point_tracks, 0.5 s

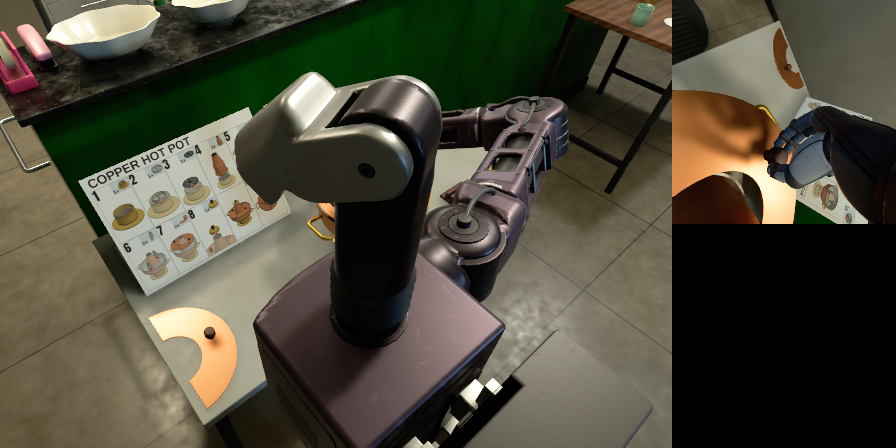R 11 -62 1018, -9 24 97, -81 55 -21, 17, tips 13 25 104, 20 56 105, 6 54 105, -9 36 47, -18 35 43. Base. Camera 1694, 0 -66 -75
0: (346.3, 176.5, 0.902)
1: (346.8, 190.4, 1.022)
2: (333.3, 199.5, 1.014)
3: (0.013, 0.025, 0.104)
4: (0.020, 0.056, 0.105)
5: (0.006, 0.054, 0.105)
6: (-0.009, 0.036, 0.047)
7: (-0.018, 0.035, 0.043)
base: (0.000, 0.000, 0.000)

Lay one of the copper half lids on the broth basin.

0: (350.6, 176.3, 0.913)
1: (346.6, 193.2, 1.031)
2: (338.7, 198.6, 1.025)
3: (0.013, 0.041, 0.098)
4: (0.019, 0.048, 0.103)
5: (0.005, 0.047, 0.102)
6: (-0.009, 0.036, 0.046)
